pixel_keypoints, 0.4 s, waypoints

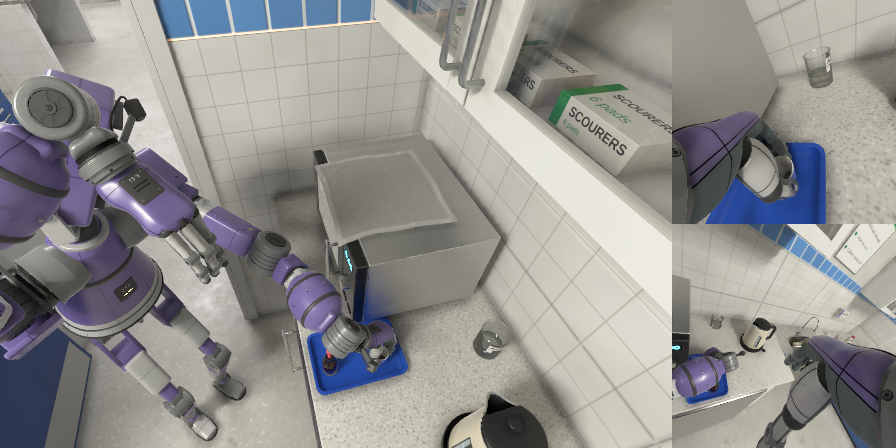R -216 33 518, 0 68 73, 86 37 -35, 96, tips 15 -12 123, 21 106 124, 4 106 125, -13 107 122. L 126 346 934, 15 77 62, -69 53 -49, 26, tips 15 -25 124, 21 -64 125, 4 -68 125, -12 -61 122. Camera 1857, 0 -68 -73

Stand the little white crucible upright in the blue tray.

R323439500 L543658509543702512549690504t500490498i500505498m500506498r500500500
